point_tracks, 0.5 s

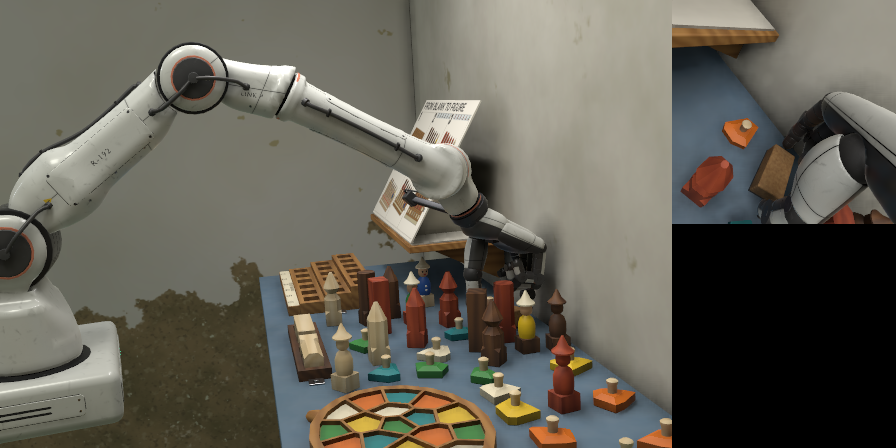R 294 147 1370, 8 98 15, 87 -14 47, 54, tips 21 15 177, 22 118 178, 9 62 104, -14 57 90, -31 57 81. Base. Camera 433, -8 -98 -17
0: (499.1, 239.5, 1.352)
1: (486.0, 310.8, 1.353)
2: (518.4, 302.5, 1.388)
3: (0.021, 0.015, 0.177)
4: (0.022, 0.118, 0.178)
5: (0.009, 0.062, 0.104)
6: (-0.014, 0.057, 0.090)
7: (-0.031, 0.057, 0.081)
base: (0.000, 0.000, 0.000)

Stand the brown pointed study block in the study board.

0: (460.7, 195.2, 1.352)
1: (453.9, 267.4, 1.342)
2: (481.8, 259.1, 1.388)
5: (0.009, 0.062, 0.105)
6: (-0.014, 0.057, 0.093)
7: (-0.030, 0.056, 0.084)
